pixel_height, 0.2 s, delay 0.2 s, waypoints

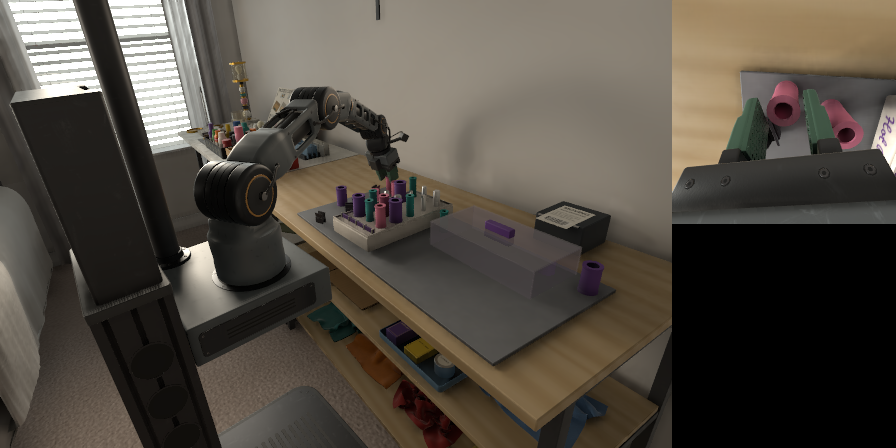R 140 440 1267, 25 94 23, 67 0 -74, 37. Base. Camera 510, -4 43 90, 100 8 0

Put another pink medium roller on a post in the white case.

R387177062499500500485 B500500500
